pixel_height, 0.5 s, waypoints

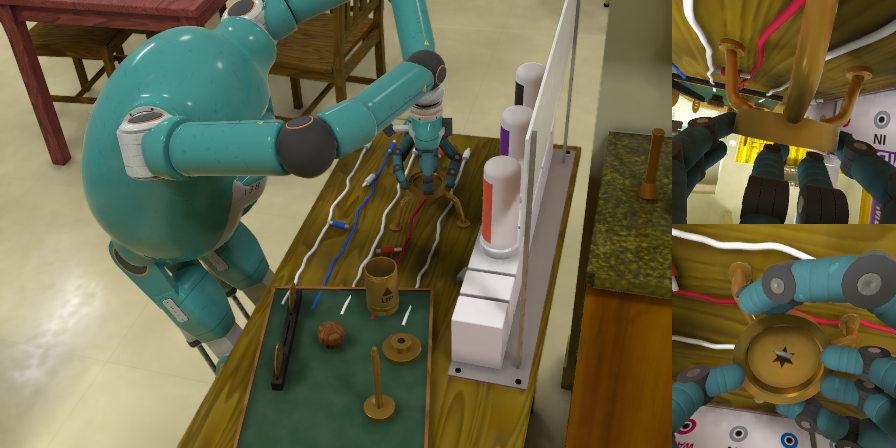R 94 961 1328, 1 100 0, 8 0 100, 50, tips 0 -35 133, 12 32 132, -12 32 132. L 92 962 1331, -5 45 -89, 99 14 1, 71, tips 0 43 147, 12 -40 149, -12 -51 147. Base. Camera 1046, -5 62 78, 100 9 0

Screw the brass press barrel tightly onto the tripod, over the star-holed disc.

R423161140500500500505t500499502i500504504m500504504 L427178084500500500485t500483498i500523496m500500500 B500500500
